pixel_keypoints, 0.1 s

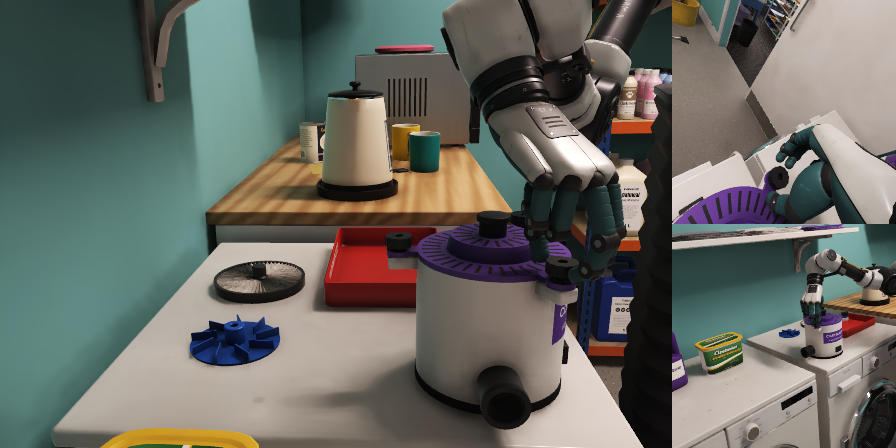R 204 30 524, 3 96 29, 42 25 -87, 37, tips 15 20 125, 24 72 125, 6 72 125, -10 41 58, -22 41 53. Base. Camera 354, -3 -96 -28

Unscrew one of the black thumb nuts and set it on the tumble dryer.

R737346500717531508735566491t500500500i500502500m500501500r500499506l500499503 B500500500
